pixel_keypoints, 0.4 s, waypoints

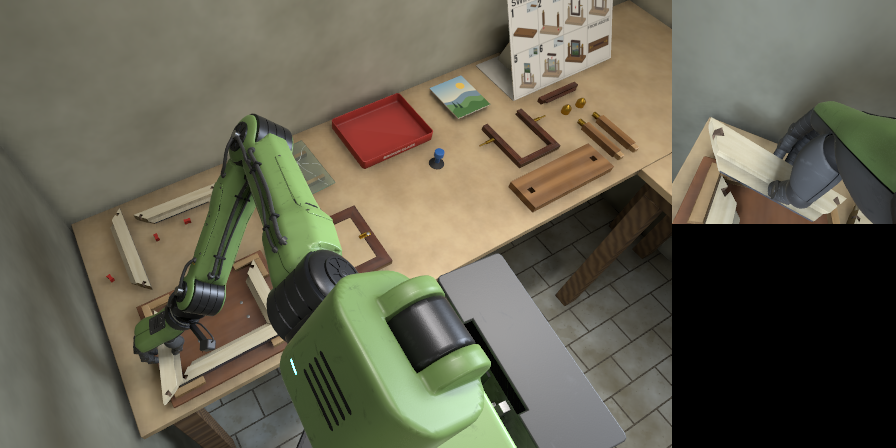R -351 264 1021, -7 55 83, -97 17 -19, 23, tips 15 27 124, 24 64 126, 6 65 125, -10 43 56. Base. Camera 1922, 1 -54 -84

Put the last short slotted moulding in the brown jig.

R307642540332669536319677539t502519495i498489497m500493498r500500500 B500500500
